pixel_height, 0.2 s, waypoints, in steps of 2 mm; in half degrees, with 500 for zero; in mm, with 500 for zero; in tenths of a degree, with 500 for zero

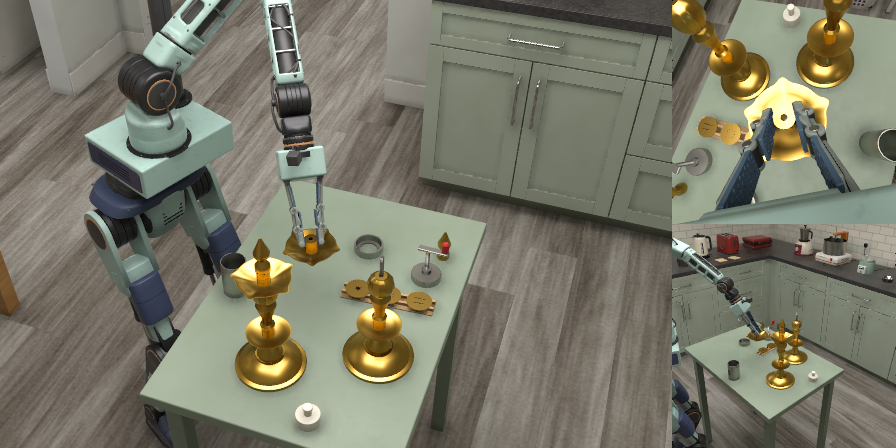R -59 1137 1287, 12 82 -56, -98 1 -20, 26. Base. Camera 2132, 0 65 76, 100 1 0

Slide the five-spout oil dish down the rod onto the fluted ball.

R316222522500488500474
